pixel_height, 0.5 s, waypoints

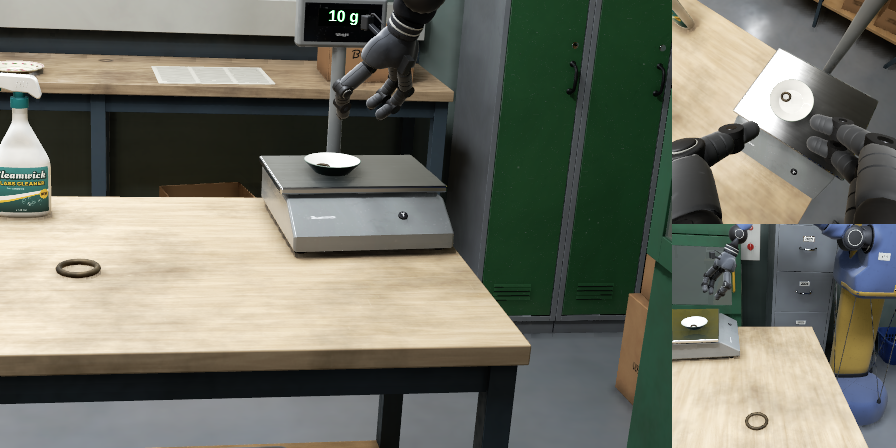R 69 431 1995, -34 87 35, 74 2 67, 62, tips 0 -43 169, 15 42 170, -15 41 170. Camera 676, 2 31 95, 100 -6 0

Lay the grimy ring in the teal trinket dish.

R366106254502500499499t500500500i500499500m500500500
